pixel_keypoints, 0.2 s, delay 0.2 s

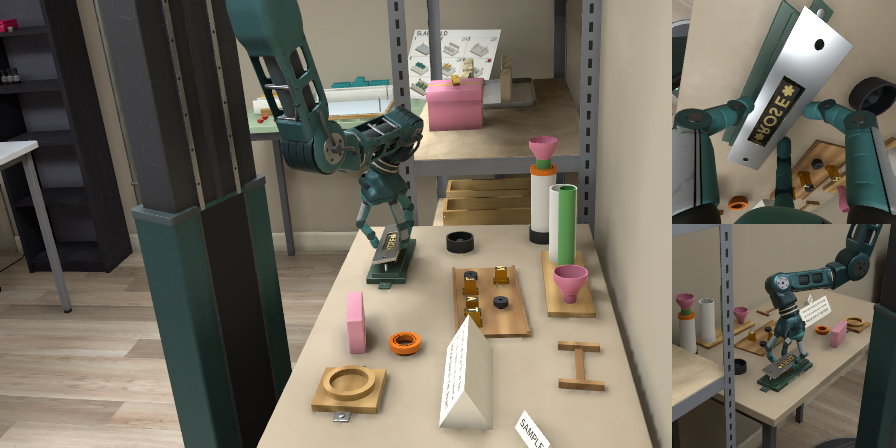R 128 30 1503, 27 91 32, 94 -18 -29, 55, tips 0 -45 152, 28 16 151, -27 15 151. Base. Camera 647, -10 -93 -36

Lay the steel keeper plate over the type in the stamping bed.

R553443498547524498574521503t500523494i496485497m508485495
